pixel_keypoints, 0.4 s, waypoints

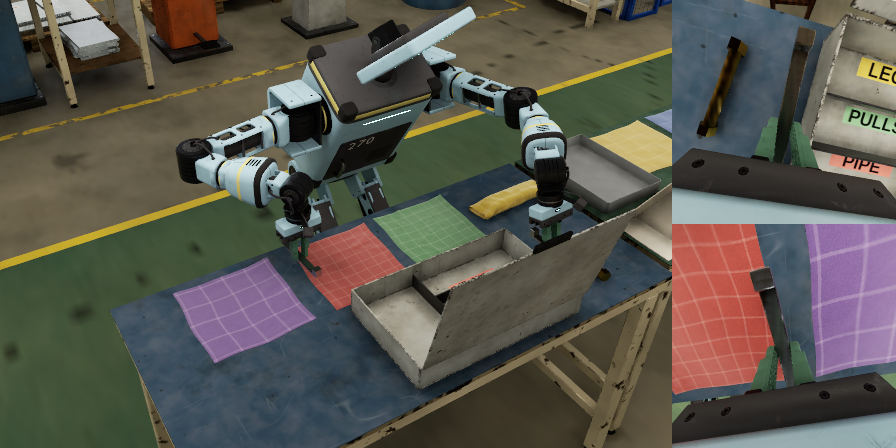R -97 80 1885, 0 80 60, -83 34 -44, 19. L 575 53 1870, 15 90 41, -85 32 -41, 19. Base. Camera 1272, -1 -80 -61

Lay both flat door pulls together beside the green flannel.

R503463521506514519502520521 L701436520698499522703496517 B500500500
